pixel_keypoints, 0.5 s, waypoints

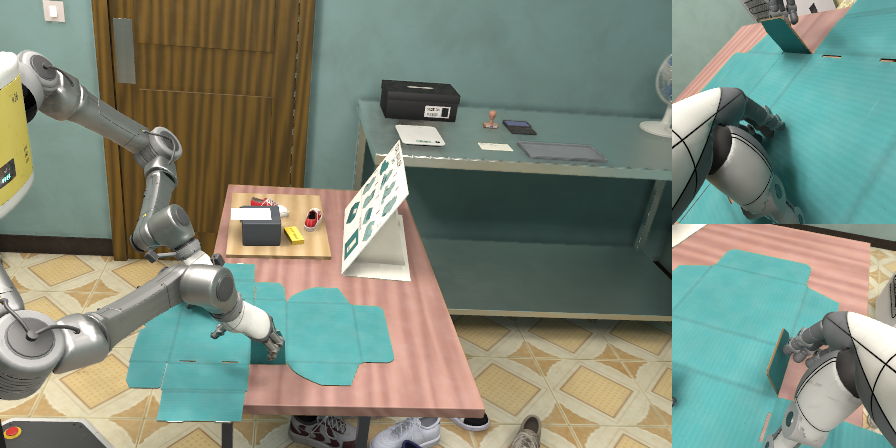R -195 243 1357, -32 55 77, 94 27 20, 104, tips 9 -10 133, 25 112 135, 7 113 136, -11 113 131. L -306 212 1536, -6 89 44, -93 -22 31, 104, tips 9 9 133, 25 -113 135, 6 -114 135, -11 -113 131. Base. Camera 922, 8 -89 -45

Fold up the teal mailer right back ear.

R425609565383654544437673544t500500500i501499500m500500500r500500500 L373569503351622503396643504t501499500i500500500m501501502 B500500500
